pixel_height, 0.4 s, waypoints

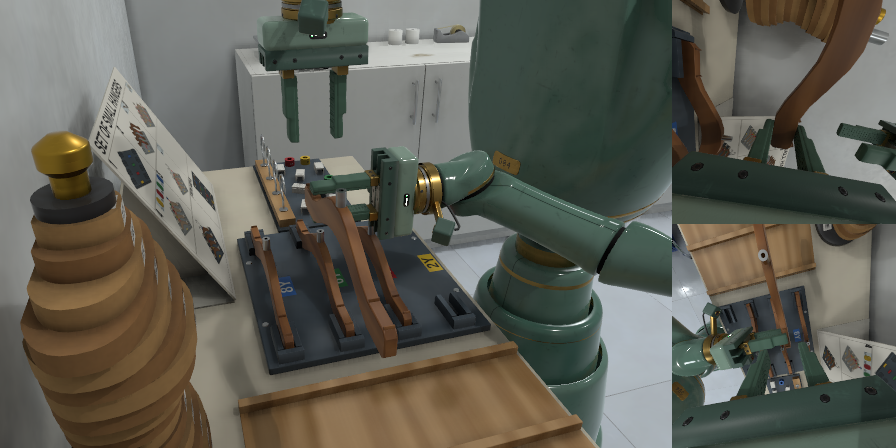R -24 200 588, 1 100 0, -96 1 -28, 40. L -19 300 597, -96 0 -28, 0 -100 0, 29. Base. Camera 487, 0 49 87, 100 0 0

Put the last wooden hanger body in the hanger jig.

R312124291500501501500 L302172186500500500491 B500500500
